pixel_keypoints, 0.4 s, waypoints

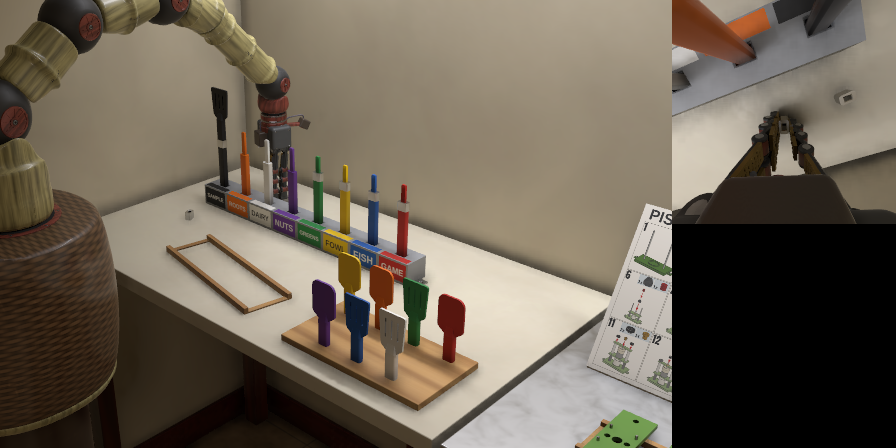R -149 -82 2263, 0 91 41, -49 -36 80, 14. Base. Camera 889, 0 -91 -42

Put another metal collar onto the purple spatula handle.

R445302468448376471446372467
